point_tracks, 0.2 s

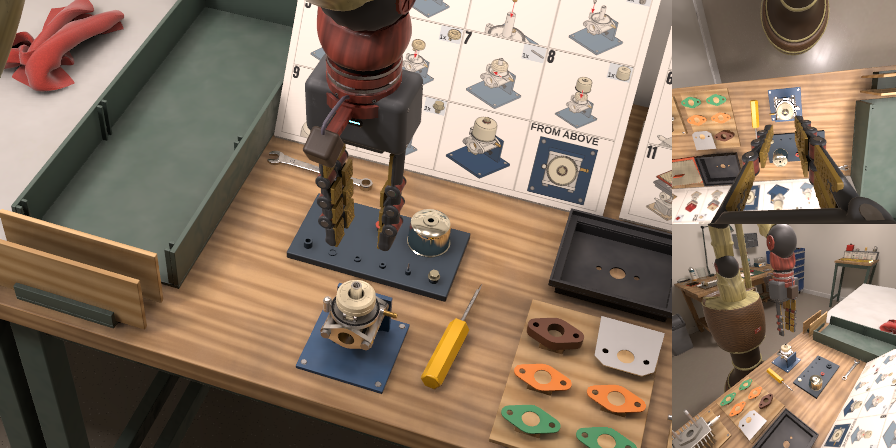R 26 -1 1070, 1 69 73, -92 -28 28, 35. Base. Camera 947, 2 -70 -71
0: (362.8, 127.8, 0.982)
1: (389.0, 229.7, 1.062)
2: (335.9, 213.9, 1.077)
base: (0.000, 0.000, 0.000)

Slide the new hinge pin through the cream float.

0: (362.1, 117.9, 0.976)
1: (380.5, 216.3, 1.060)
2: (349.7, 206.4, 1.070)
